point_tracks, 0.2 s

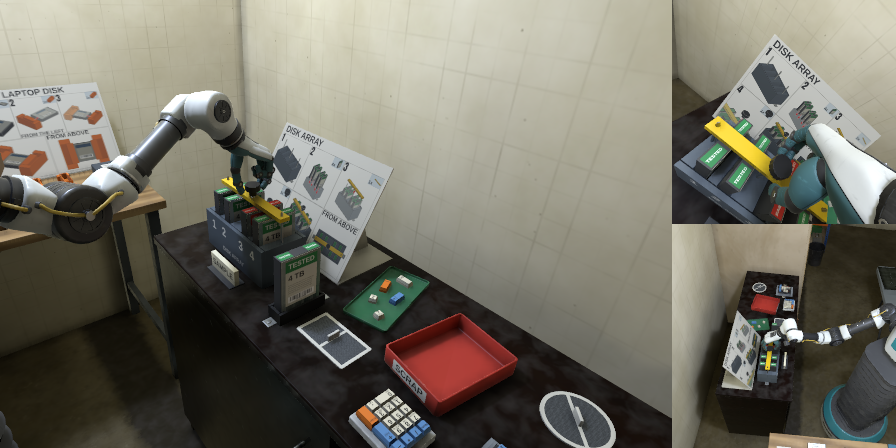R -199 -90 1046, -6 87 48, 69 -31 65, 41, tips 15 19 124, 23 75 126, 6 75 125, -10 40 66, -22 39 59. Base. Camera 638, 6 -87 -48
0: (248.8, 135.2, 0.988)
1: (239.6, 188.0, 1.026)
2: (260.6, 181.4, 1.066)
3: (0.015, 0.019, 0.124)
4: (0.023, 0.075, 0.126)
5: (0.006, 0.075, 0.125)
6: (-0.010, 0.040, 0.066)
7: (-0.022, 0.039, 0.059)
base: (0.000, 0.000, 0.000)

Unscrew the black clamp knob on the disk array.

0: (249.1, 135.0, 0.990)
1: (237.6, 185.2, 1.039)
2: (263.6, 183.6, 1.056)
7: (-0.021, 0.039, 0.059)
